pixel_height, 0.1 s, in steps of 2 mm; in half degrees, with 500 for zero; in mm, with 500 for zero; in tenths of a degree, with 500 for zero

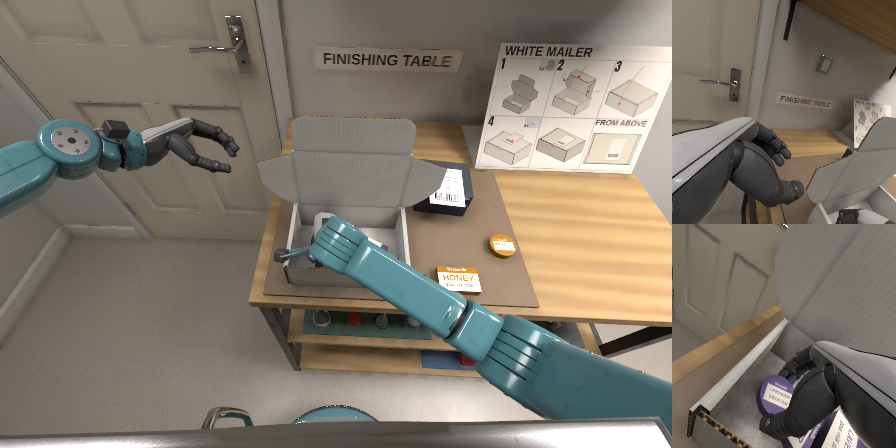R -36 579 348, -16 99 1, 5 0 100, 55, tips 14 10 124, 21 81 126, 4 80 126. L -201 393 434, 82 57 -4, -5 0 -100, 34, tips 15 -22 124, 21 -72 125, 4 -71 125. Base. Camera 1408, 0 81 58, 100 0 0

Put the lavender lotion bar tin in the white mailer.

R318248414500500500511t501494500i500507500m500509500 L226156507t500501500i500500500m500500500 B500500500
